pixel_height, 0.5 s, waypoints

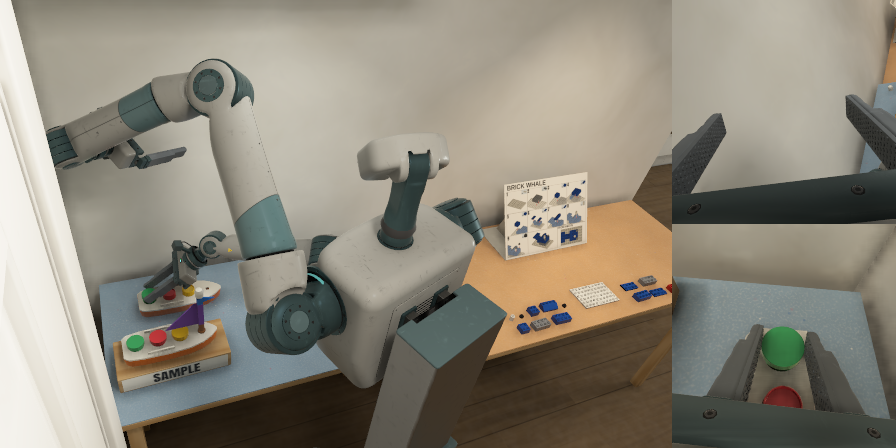R -426 1243 1126, -73 65 -20, -28 -1 96, 44. L -337 676 1121, 49 27 83, 72 41 -56, 128. Camera 1317, 7 63 77, 99 -11 0

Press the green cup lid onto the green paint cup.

R150296054500500499489 L160130640500500500500
